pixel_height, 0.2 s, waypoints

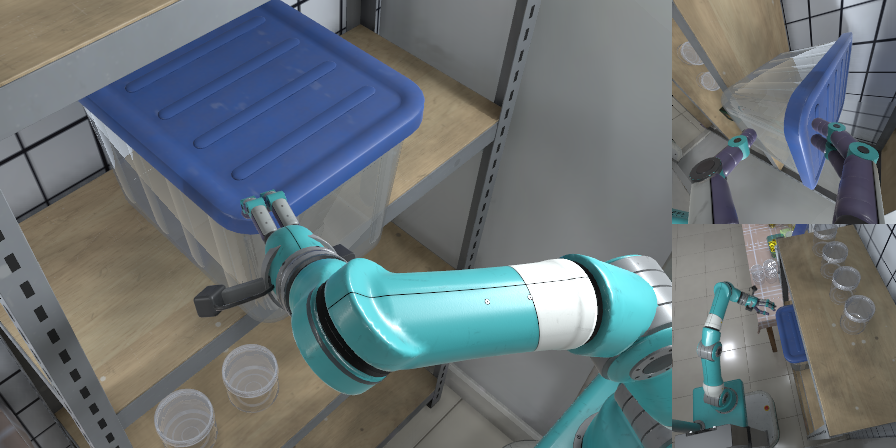R -61 538 429, -34 56 75, -23 -83 51, 55, tips 0 -35 122, 10 34 123, -10 34 123. Camera 785, 0 77 64, 100 -1 0

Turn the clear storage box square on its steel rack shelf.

R268242247500500500501t500500500i500500500m500500500
